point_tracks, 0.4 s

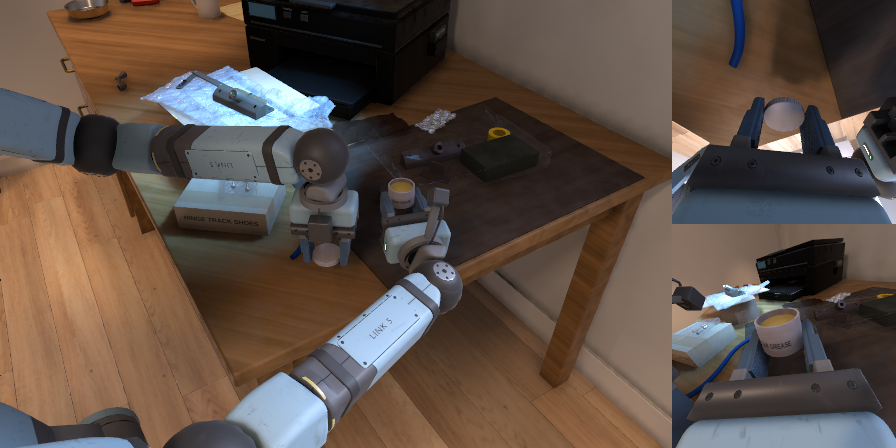R 105 -35 885, -20 -72 66, 98 -15 13, 41. L -14 42 853, 3 78 63, 99 7 -14, 46. Camera 627, -3 -77 -63
0: (422.2, 257.7, 0.806)
1: (381.5, 204.2, 0.881)
2: (417.5, 198.8, 0.889)
10: (322.3, 187.2, 0.777)
11: (346.8, 251.4, 0.848)
12: (305.2, 248.2, 0.857)

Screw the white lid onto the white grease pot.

0: (422.2, 257.6, 0.806)
1: (383.9, 203.8, 0.882)
2: (415.2, 199.1, 0.889)
10: (351.6, 127.8, 0.745)
11: (371.4, 195.8, 0.824)
12: (333.7, 200.5, 0.818)
